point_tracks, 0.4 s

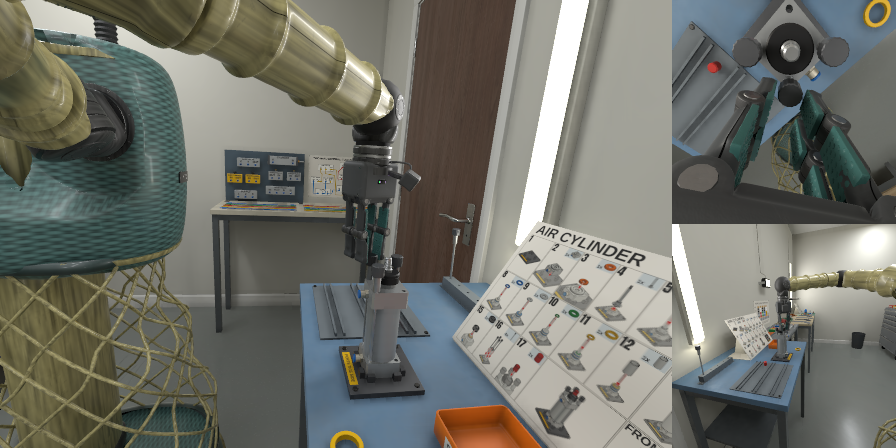R 50 42 535, -6 97 22, -81 8 -58, 26. Base. Camera 376, 6 -97 -22
0: (369.2, 177.6, 0.508)
1: (373.2, 245.1, 0.548)
2: (353.4, 248.5, 0.521)
base: (0.000, 0.000, 0.000)

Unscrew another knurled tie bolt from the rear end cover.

0: (377.5, 177.9, 0.512)
1: (384.4, 248.1, 0.534)
2: (358.3, 245.0, 0.543)
